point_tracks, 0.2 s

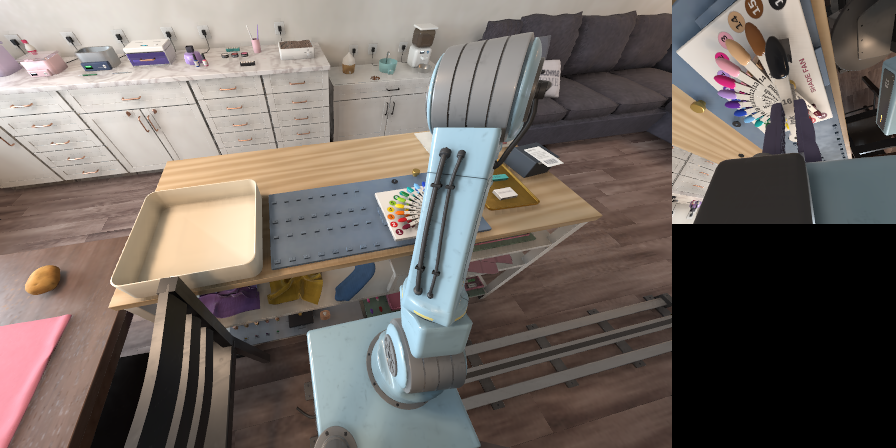R 358 -106 662, -1 63 78, -4 78 -63, 11. Camera 608, 0 -62 -78
0: (480.5, 149.5, 0.569)
1: (458.0, 182.5, 0.672)
2: (461.2, 189.7, 0.653)

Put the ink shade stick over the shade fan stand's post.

0: (480.0, 154.8, 0.582)
1: (459.1, 187.6, 0.682)
2: (460.7, 192.3, 0.669)
